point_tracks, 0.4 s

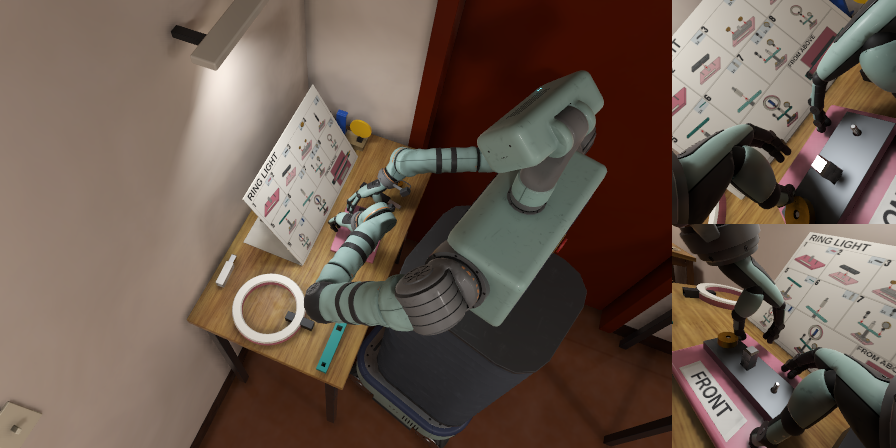R 87 -32 1554, -7 81 59, -100 -7 -2, 75, tips 13 -5 104, 20 83 105, 5 82 105. L 28 23 1505, -2 49 87, 86 45 -24, 32, tips 2 -22 102, 20 -67 105, 6 -67 105. Base. Camera 1364, 1 -49 -87
0: (368.7, 177.7, 1.484)
1: (380.3, 213.4, 1.555)
2: (348.5, 211.1, 1.553)
3: (0.013, -0.005, 0.104)
4: (0.020, 0.083, 0.105)
5: (0.005, 0.082, 0.105)
10: (346.2, 209.5, 1.400)
11: (352.5, 235.0, 1.499)
12: (336.8, 226.8, 1.511)
13: (0.002, -0.022, 0.102)
14: (0.020, -0.067, 0.105)
15: (0.006, -0.067, 0.105)
base: (0.000, 0.000, 0.000)

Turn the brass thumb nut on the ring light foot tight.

0: (367.5, 179.8, 1.496)
1: (381.0, 214.9, 1.565)
2: (348.9, 213.4, 1.567)
3: (0.012, -0.004, 0.104)
5: (-0.002, 0.086, 0.107)
10: (352.9, 219.1, 1.388)
11: (361.0, 245.0, 1.485)
12: (341.4, 234.9, 1.500)
13: (0.021, -0.008, 0.104)
base: (0.000, 0.000, -0.001)
